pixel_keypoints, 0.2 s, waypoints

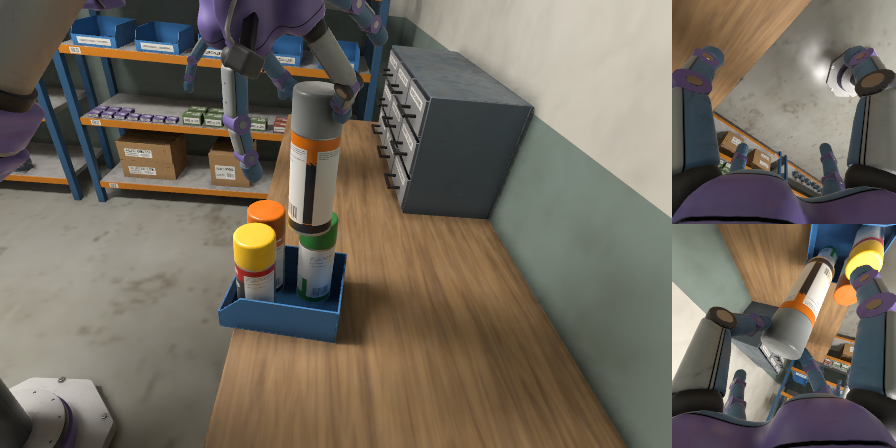R -22 -150 446, 34 45 82, -69 -48 55, 59, tips 0 -38 178, 116 0 177, 0 41 178, -116 0 177. L -240 -324 892, -10 81 58, 6 58 -81, 195, tips 0 110 179, 110 0 179, 0 -110 179, -110 0 179. Camera 1387, 10 -81 -58

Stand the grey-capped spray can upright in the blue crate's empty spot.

R434177472502331486466306470t500518492i501500499m499472487r499500499 L397216500392320500406281500
